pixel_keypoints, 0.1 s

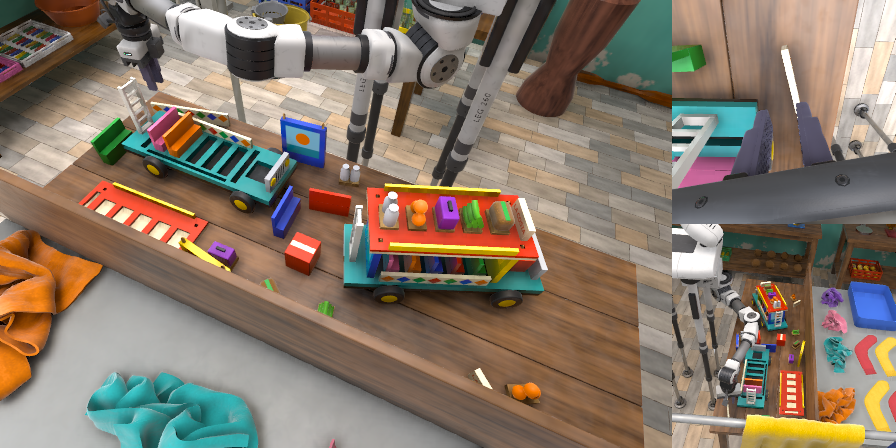R -460 -362 943, -6 57 82, 16 -80 57, 24. Base. Camera 721, 6 -57 -82

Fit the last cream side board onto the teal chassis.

R308232533321305530328291529 B500500500
